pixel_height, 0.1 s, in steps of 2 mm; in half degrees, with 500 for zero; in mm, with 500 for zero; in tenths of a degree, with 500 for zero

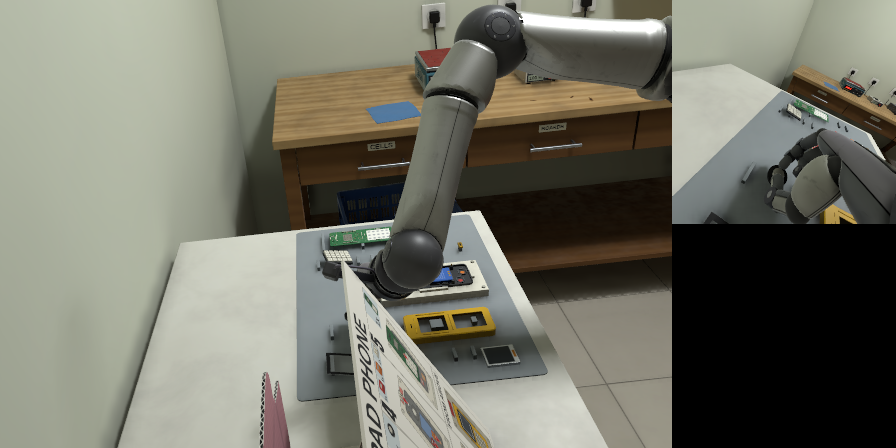R -28 562 711, -42 91 2, 5 0 100, 3, tips 14 27 91, 15 49 92, 5 36 57, -9 35 51. Base. Camera 1418, -5 50 87, 100 9 0

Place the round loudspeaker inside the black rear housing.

R370293433500500500497t500502499i500497499m500500500r500500499 B500500500
